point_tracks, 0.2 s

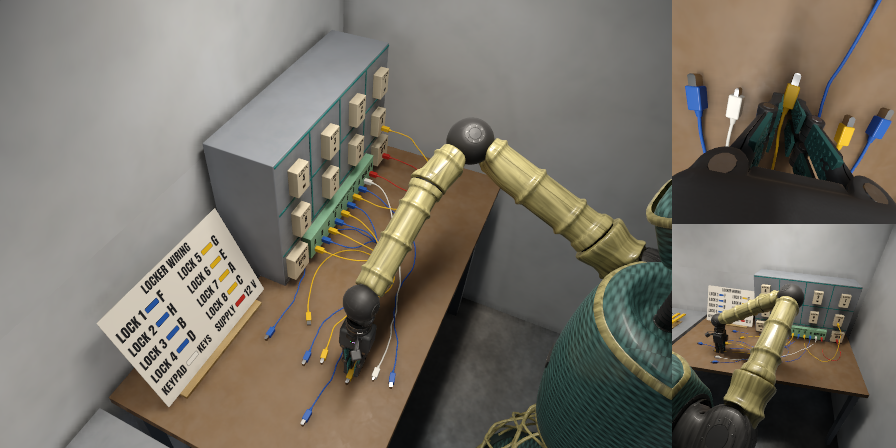R 48 366 1393, -5 79 62, -92 -27 27, 14. Base. Camera 1265, 0 -71 -71
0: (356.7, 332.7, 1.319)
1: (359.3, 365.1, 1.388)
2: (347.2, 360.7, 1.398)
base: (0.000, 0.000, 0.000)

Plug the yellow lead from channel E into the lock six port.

0: (356.6, 332.7, 1.319)
1: (356.7, 364.2, 1.390)
2: (349.6, 361.6, 1.396)
